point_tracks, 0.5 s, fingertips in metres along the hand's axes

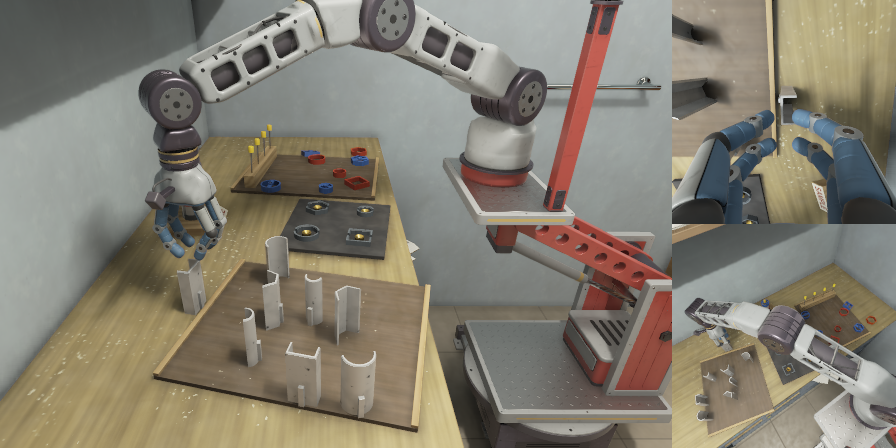R -246 37 785, -1 88 48, -98 -11 18, 19, tips 18 -18 146, 18 17 146, -18 17 146, -18 -17 146. Base. Camera 531, 1 -88 -48
0: (182.3, 180.6, 0.727)
1: (203.2, 245.8, 0.781)
2: (182.5, 243.2, 0.788)
3 thumb: (0.018, -0.018, 0.146)
4 index: (0.018, 0.017, 0.146)
5 middle: (-0.018, 0.017, 0.146)
6 ring: (-0.018, -0.017, 0.146)
base: (0.000, 0.000, 0.000)

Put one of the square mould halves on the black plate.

0: (185.9, 198.8, 0.744)
1: (202.6, 260.9, 0.799)
2: (190.3, 259.4, 0.804)
3 thumb: (0.018, -0.010, 0.146)
4 index: (0.018, 0.008, 0.146)
5 middle: (-0.018, 0.008, 0.146)
6 ring: (-0.018, -0.009, 0.146)
